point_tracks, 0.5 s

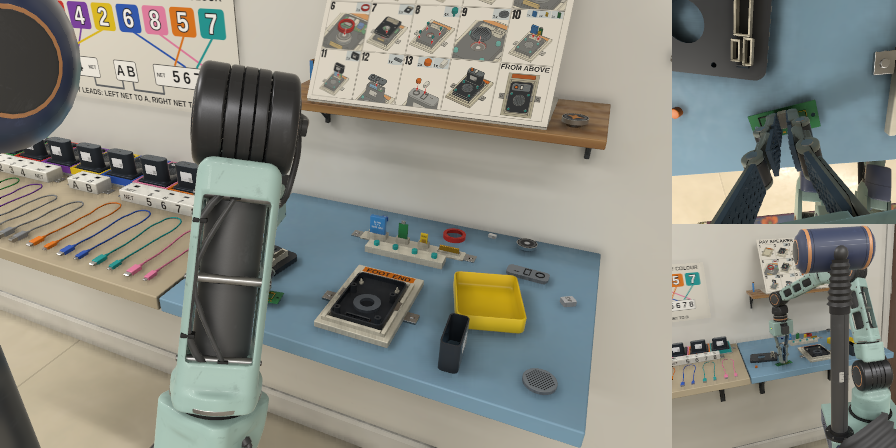R -135 103 957, 1 88 47, 96 12 -24, 9. Base. Camera 578, -1 -88 -48
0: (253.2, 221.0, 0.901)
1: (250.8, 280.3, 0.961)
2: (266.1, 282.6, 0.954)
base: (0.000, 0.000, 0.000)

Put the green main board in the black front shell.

0: (308.5, 201.5, 0.889)
1: (304.7, 262.6, 0.949)
2: (315.4, 264.8, 0.942)
